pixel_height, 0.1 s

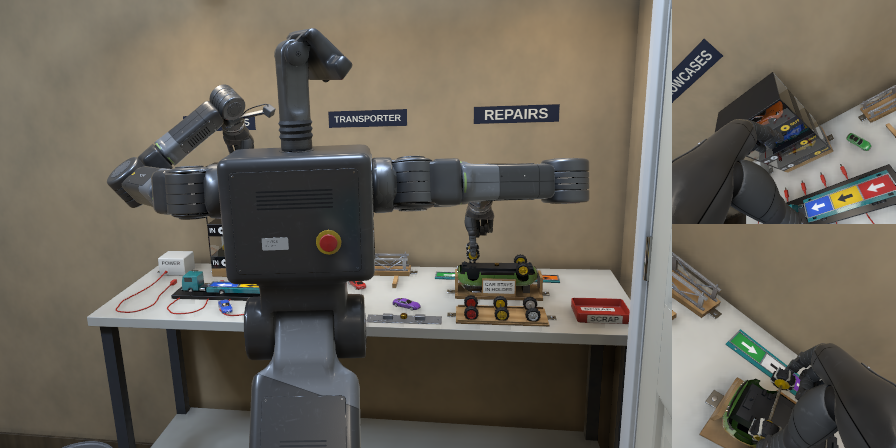R 351 534 1687, 0 100 0, 18 0 98, 57, tips 15 -4 124, 15 93 126, 7 43 70, -10 41 62, -21 39 57. L -258 304 1730, 0 100 0, -5 0 -100, 96, tips 15 12 123, 21 -106 124, 4 -106 125, -13 -107 122, -28 -104 102. Base. Camera 669, -1 26 97, 100 5 0

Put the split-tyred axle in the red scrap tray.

R472243142500500500496t500503500i500497500m500500500r500500500l500500500 L246171365 B500500500
